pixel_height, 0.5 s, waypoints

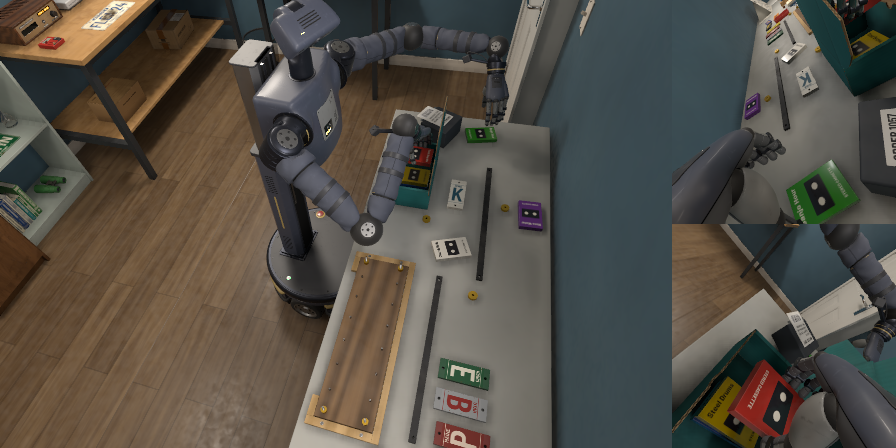R 188 996 1030, 20 98 -6, 28 0 96, 65, tips 15 8 124, 21 87 125, 4 87 125, -12 82 121, -28 84 109. L 471 1024 1245, 0 100 0, 4 0 100, 86, tips 15 4 124, 21 -97 125, 4 -97 125, -12 -98 122, -27 -95 107. Base. Camera 1135, -6 80 60, 100 8 0

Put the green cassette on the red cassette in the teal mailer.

R414163089500500500485t501521498i500488499m501492499r500498500 L481125052500499500499t500500500i500500500m500500500r500501500l499497499
